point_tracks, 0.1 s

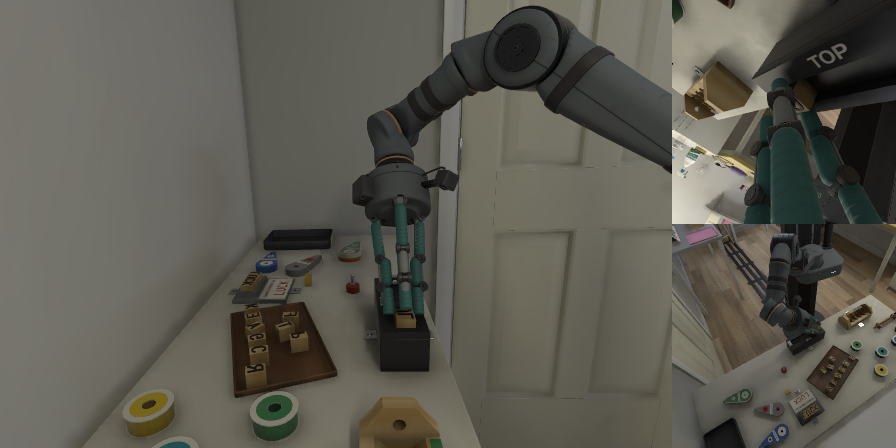R 93 108 523, -1 90 -44, 7 44 90, 30. Base. Camera 320, -4 -97 -25
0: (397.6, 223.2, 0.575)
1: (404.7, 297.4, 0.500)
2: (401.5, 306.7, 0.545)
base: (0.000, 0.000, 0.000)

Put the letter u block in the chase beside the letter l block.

0: (397.6, 224.1, 0.574)
1: (404.5, 299.2, 0.501)
2: (401.7, 307.5, 0.542)
